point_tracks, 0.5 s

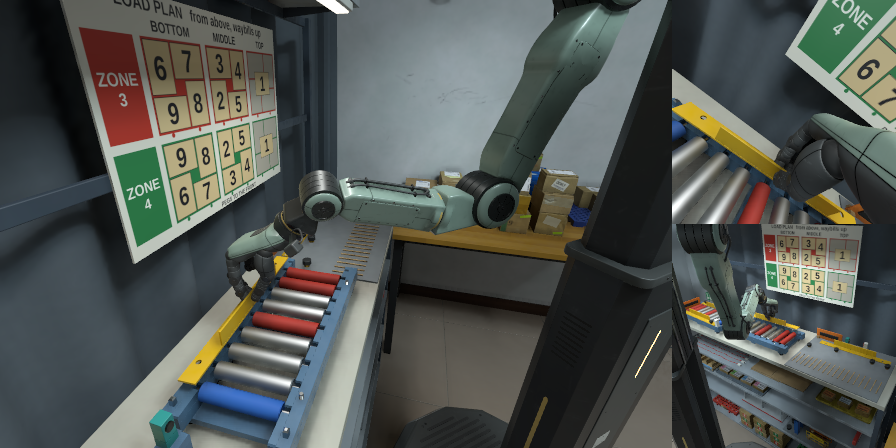R -174 142 674, -10 90 43, -97 -19 17, 0, tips 20 47 148, 29 64 150, 10 64 149, -14 52 67. Base. Camera 1385, 2 -91 -41
0: (249.9, 241.0, 0.623)
1: (254.8, 293.2, 0.673)
2: (245.9, 291.0, 0.676)
3: (0.020, 0.047, 0.148)
4: (0.029, 0.064, 0.150)
5: (0.010, 0.064, 0.149)
6: (-0.014, 0.052, 0.067)
base: (0.000, 0.000, 0.000)

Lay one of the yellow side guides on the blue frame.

0: (249.8, 243.3, 0.625)
1: (254.3, 295.4, 0.674)
2: (245.4, 293.0, 0.678)
3: (0.023, 0.067, 0.140)
4: (0.027, 0.050, 0.144)
5: (0.007, 0.053, 0.143)
6: (-0.013, 0.052, 0.067)
